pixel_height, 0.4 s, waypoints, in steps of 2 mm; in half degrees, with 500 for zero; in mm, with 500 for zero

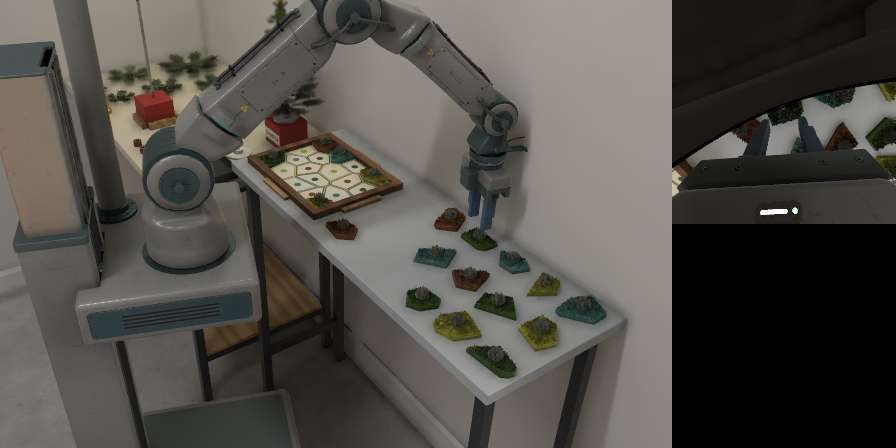R 279 781 1196, 0 100 0, 32 0 -95, 40. Camera 1621, 0 55 83, 100 1 0

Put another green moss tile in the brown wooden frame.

R479229404500500499500
